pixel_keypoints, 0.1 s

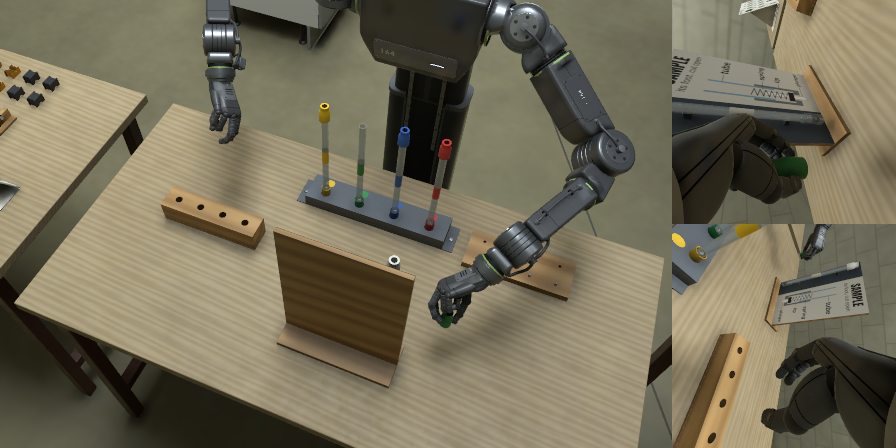R -264 -205 1429, -44 74 50, 60 66 -45, 35, tips 12 15 105, 19 63 105, 5 63 105, -9 34 55, -18 33 50. L 221 185 1254, -14 93 34, 99 14 1, 17, tips 12 -25 104, 20 -56 106, 5 -54 105, -8 -34 48, -18 -34 43. Base. Camera 1287, 0 -57 -82

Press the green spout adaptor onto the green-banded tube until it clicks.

R402296500378353499388373501t500500500i500500500m500500500l500500500 L620505493605589493593583495t501490497i499506499m500504498r500499499l500499499 B500500500
